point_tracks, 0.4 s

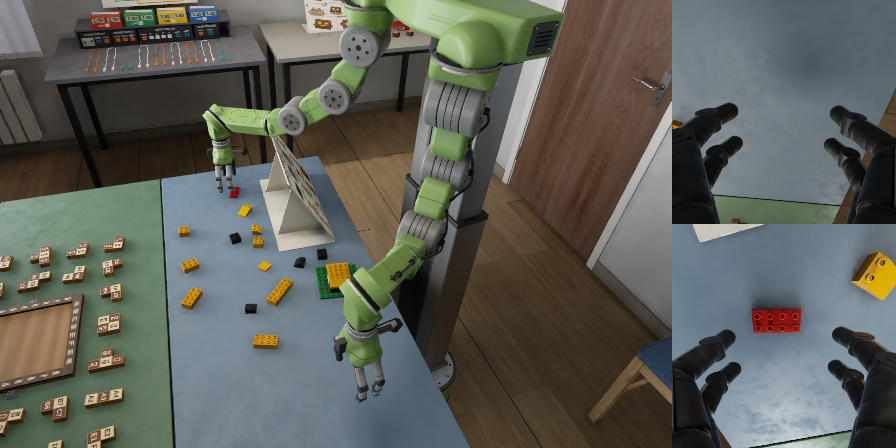R -400 -161 1731, -1 77 64, 8 64 -77, 91, tips 18 -53 147, 18 54 147, -18 53 147, -18 -54 147. L 44 314 988, -3 76 65, 39 61 -69, 86, tips 18 51 146, 18 -51 146, -18 -51 146, -18 51 146. Base. Camera 1074, 2 -76 -65
0: (221.9, 151.4, 1.655)
1: (228.1, 171.3, 1.774)
2: (225.1, 188.3, 1.689)
3: (0.018, -0.053, 0.147)
4: (0.018, 0.054, 0.147)
5: (-0.018, 0.053, 0.147)
6: (-0.018, -0.054, 0.147)
10: (359.7, 337.7, 0.910)
11: (367.1, 393.5, 0.951)
12: (345.8, 351.8, 1.025)
13: (0.018, 0.051, 0.146)
14: (0.018, -0.051, 0.146)
15: (-0.018, -0.051, 0.146)
16: (-0.018, 0.051, 0.146)
base: (0.000, 0.000, 0.000)

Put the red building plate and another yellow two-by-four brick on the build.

0: (223.2, 155.4, 1.673)
1: (229.2, 174.3, 1.794)
2: (225.6, 191.8, 1.709)
5: (-0.018, 0.054, 0.147)
10: (359.6, 337.6, 0.910)
11: (367.0, 393.4, 0.951)
12: (345.8, 351.9, 1.025)
14: (0.018, -0.051, 0.147)
15: (-0.018, -0.050, 0.146)
16: (-0.018, 0.050, 0.146)
